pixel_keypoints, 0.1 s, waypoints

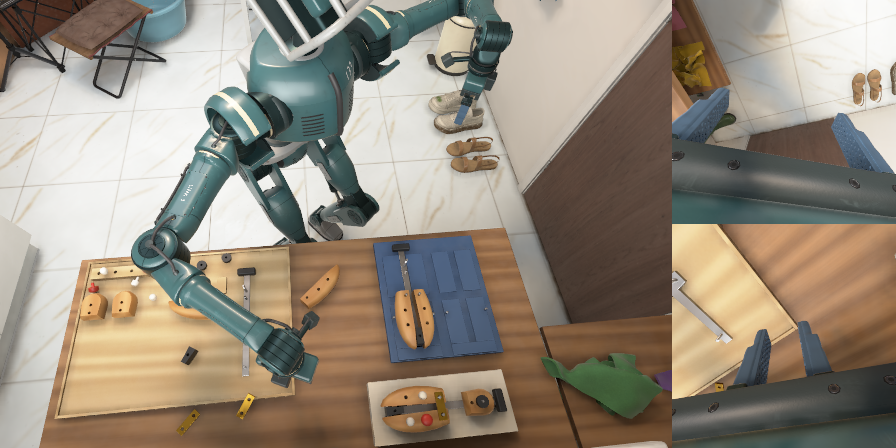R -94 309 828, -2 46 89, 95 29 -13, 30. L 351 -325 1052, -2 46 89, 38 -81 43, 110. Base. Camera 1756, 2 -46 -89

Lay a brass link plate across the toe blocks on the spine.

R402732474404732479424748476 L642267500 B500500500
